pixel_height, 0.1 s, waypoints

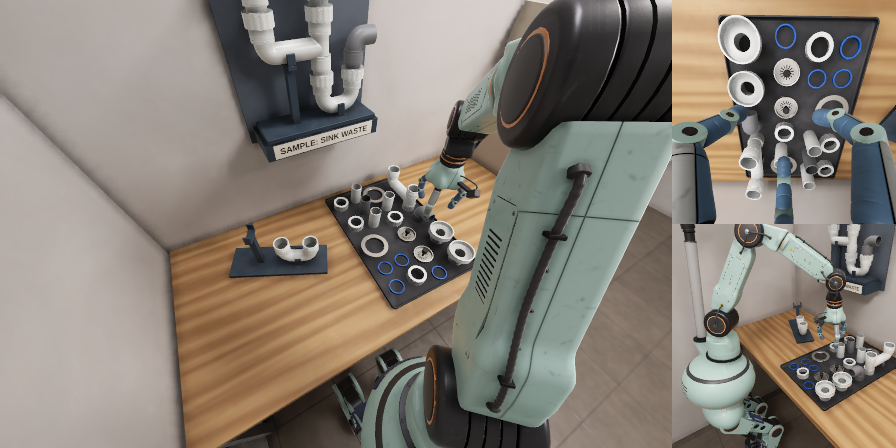R 283 499 482, 0 100 -1, -100 0 6, 80, tips 0 -54 147, 39 22 147, -39 22 147. Base. Camera 708, 0 78 63, 100 0 0

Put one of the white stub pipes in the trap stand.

R418204187500519500487t500509500i496497500m504497500 B499500500
